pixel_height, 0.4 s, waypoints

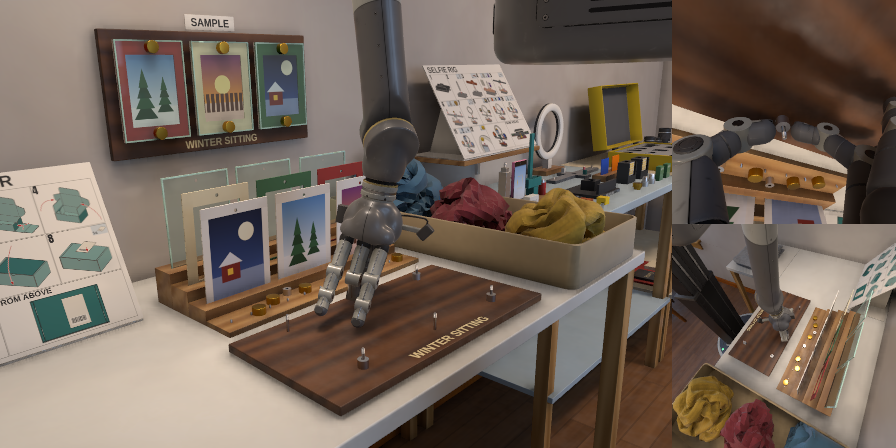R 30 372 930, -19 98 -3, -32 -9 -94, 15, tips 0 -21 158, 30 112 167, 0 17 160, -30 117 164. Camera 401, -1 25 97, 100 3 0

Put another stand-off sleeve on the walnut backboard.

R358283049500500499505t500499500i500511491m500503500r500507493
